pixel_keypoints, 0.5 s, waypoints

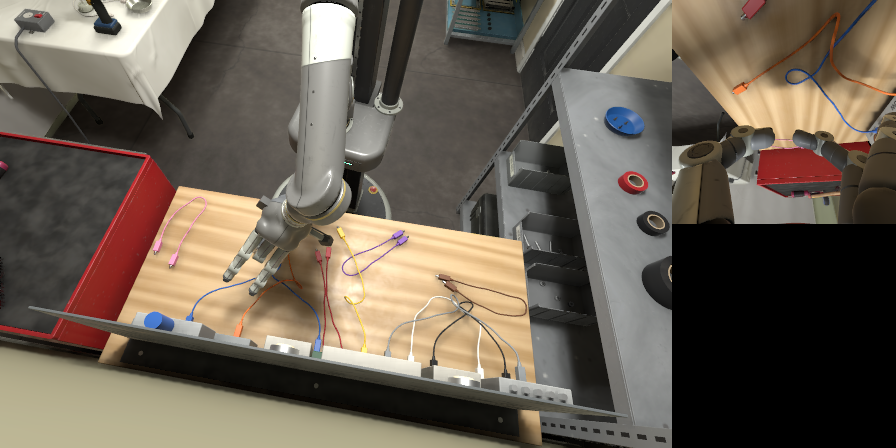R -158 27 764, -47 28 84, -37 80 -47, 21, tips 0 -23 158, 30 124 158, 0 21 160, -30 125 157. Base. Camera 1666, 3 -46 -89

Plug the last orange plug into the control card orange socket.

R446491545445495550433504562t500500500i500501500m500500500 B500500500
